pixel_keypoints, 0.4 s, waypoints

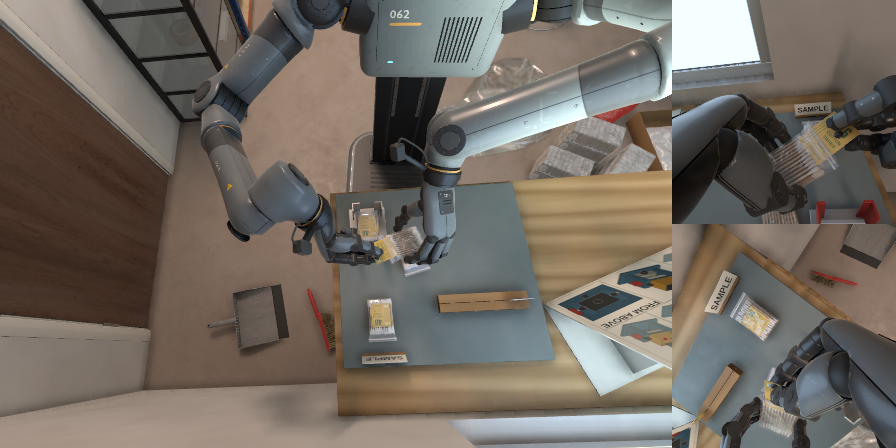R 69 55 637, 95 21 24, -31 49 81, 0, tips 17 40 123, 24 52 124, 6 51 124, -13 42 57. L 136 35 666, -38 48 79, -35 -87 36, 48, tips 17 -15 124, 27 -79 125, 6 -79 125, -15 -78 121. Base. Camera 786, -7 -34 -94

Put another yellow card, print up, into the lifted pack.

R477512513540536507536542507t502516494i499491496m500493497r500499500 L607478500563507496574543504t501481497i499510499m500508498r500502500 B500500500
